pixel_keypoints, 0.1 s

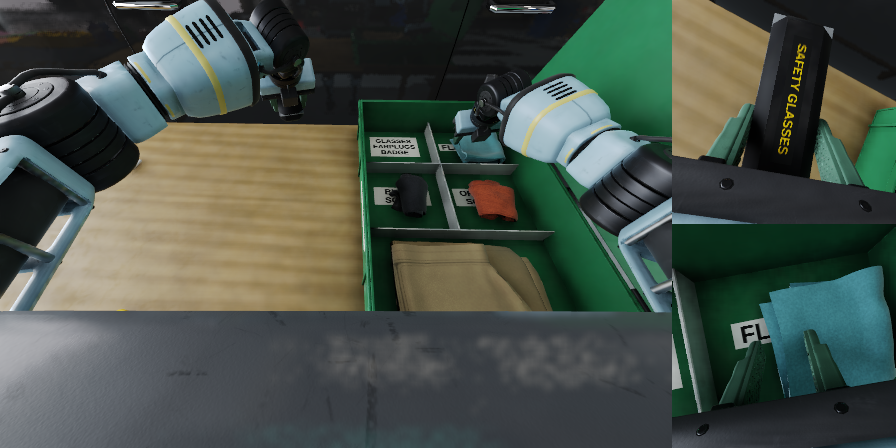R 376 -248 698, 16 9 98, 99 -7 -15, 38. L -114 -292 583, -12 0 99, 97 -20 12, 55. Base. Head 0 58. Camera 518, 0 -53 -85

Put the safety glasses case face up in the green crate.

R640349525613380521634377520 L448273500467316499438323500
